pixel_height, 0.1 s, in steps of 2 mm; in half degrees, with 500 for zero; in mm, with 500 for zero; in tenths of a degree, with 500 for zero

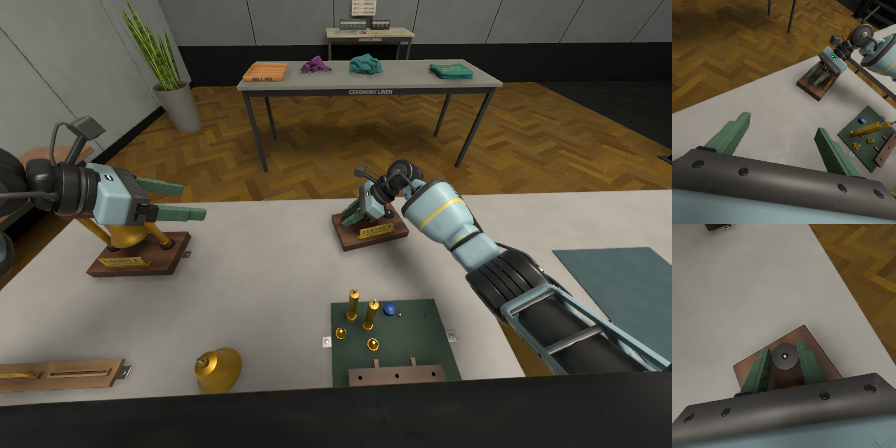R 33 487 468, -67 74 3, 5 0 100, 35. L -280 281 312, 53 65 55, 73 -1 -69, 90. Base. Camera 1366, 0 74 67, 100 0 0

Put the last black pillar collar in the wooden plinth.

R346219435500500500495 B500500500
